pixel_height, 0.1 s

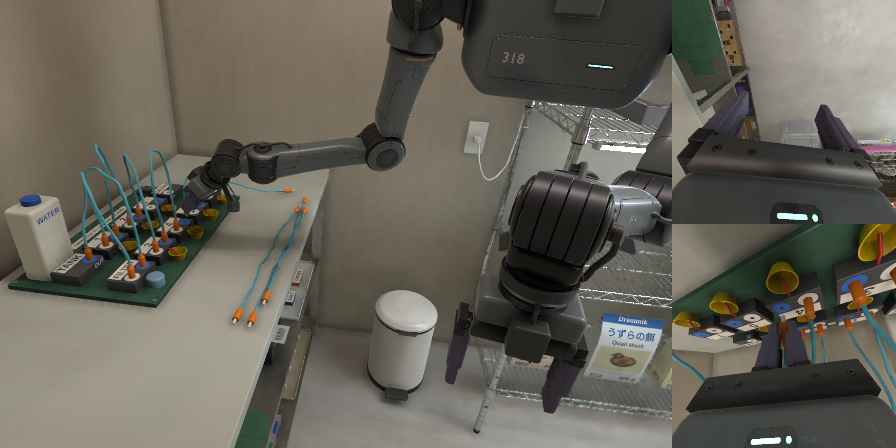R -350 494 962, -60 75 27, -39 2 -92, 12. L 207 365 321, 0 100 0, 95 0 -32, 94. Base. Camera 590, 3 48 88, 100 -6 0

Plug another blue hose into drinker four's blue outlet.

R186208084504497503488 L499380226 B500500500
